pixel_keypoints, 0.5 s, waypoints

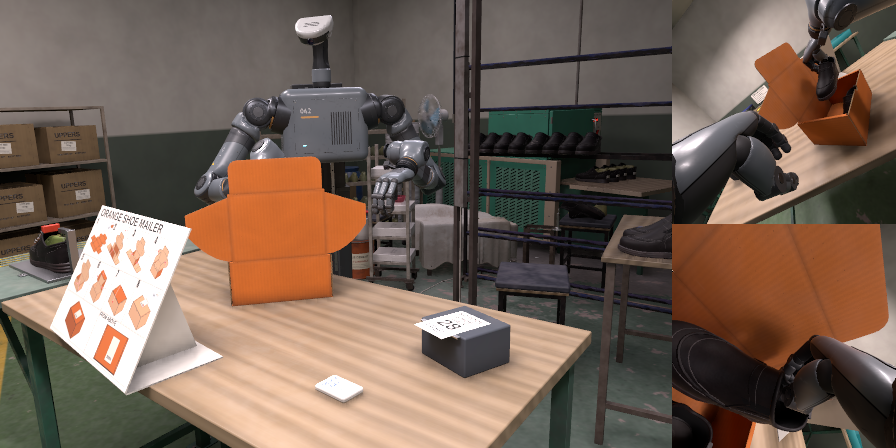R -236 2 1349, -36 93 2, 5 4 -100, 0, tips 16 39 123, 24 53 124, 6 53 123, -13 50 121. L 133 -37 1476, -17 98 -8, 54 16 83, 30, tips 17 -24 123, 26 -70 124, 6 -70 124, -15 -70 121. Base. Camera 1239, -4 -98 -21

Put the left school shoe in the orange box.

R438488505422554501421554501t504523490i499484493m500494497r500500500 L553416500551481500542476500t500500500i500499500m500500500r500500500 B500500500
